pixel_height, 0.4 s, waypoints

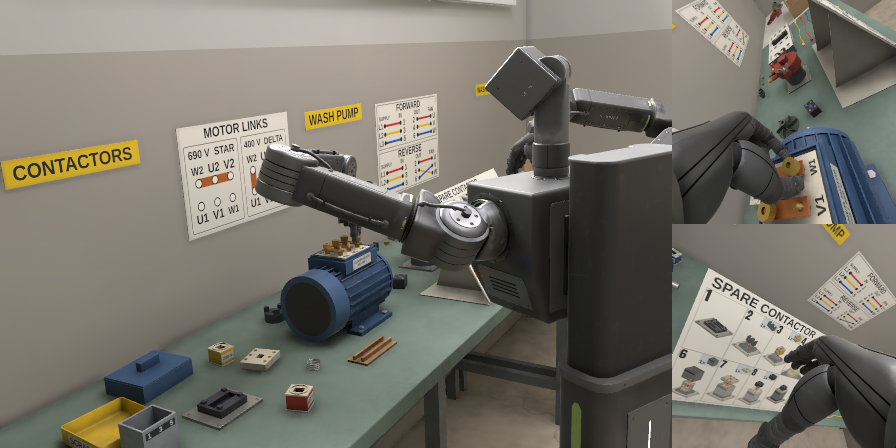R 440 297 1611, 0 100 0, -50 0 87, 81, tips 13 -10 103, 18 89 104, 3 90 105, -11 90 102, -24 88 86. L 21 400 1519, -1 100 -1, -23 -2 -97, 12, tips 14 -22 104, 13 -57 106, 5 -37 56, -8 -34 50, -18 -33 45. Base. Camera 599, -2 23 97, 100 7 0

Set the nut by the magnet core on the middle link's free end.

R523175302500500500500 L356235200502388500501t499501500i500501500m500500503r500500503l500501504 B500500500
